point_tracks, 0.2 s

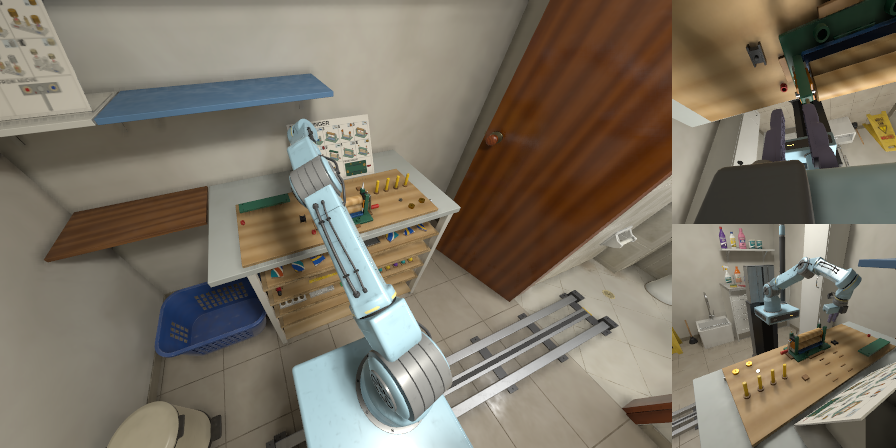R -100 -137 857, 6 83 56, 97 -18 17, 20. Base. Camera 1544, 0 -70 -72
0: (304.6, 156.0, 0.791)
1: (303.7, 188.0, 0.854)
2: (313.9, 186.4, 0.861)
base: (0.000, 0.000, 0.000)

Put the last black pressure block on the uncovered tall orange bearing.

0: (294.5, 163.8, 0.812)
1: (294.2, 195.0, 0.871)
2: (304.4, 193.6, 0.877)
